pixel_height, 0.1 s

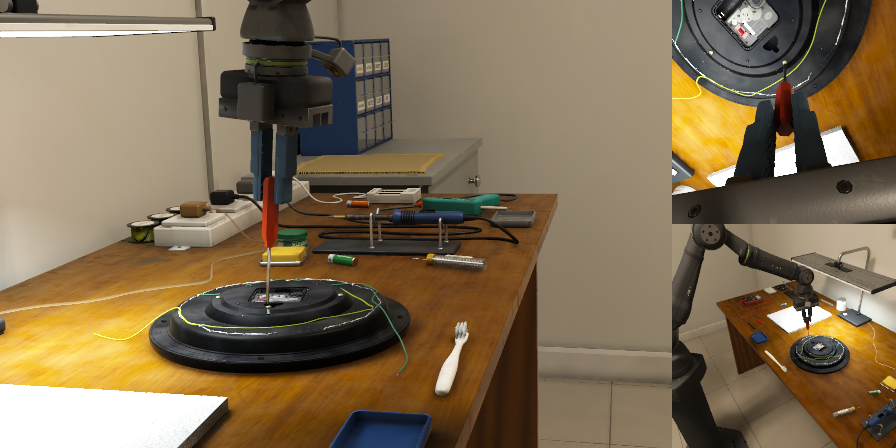R -73 149 984, -9 99 5, 85 10 -51, 15. Camera 326, -1 19 98, 100 5 0

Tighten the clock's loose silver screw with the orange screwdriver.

R273190176502474499491
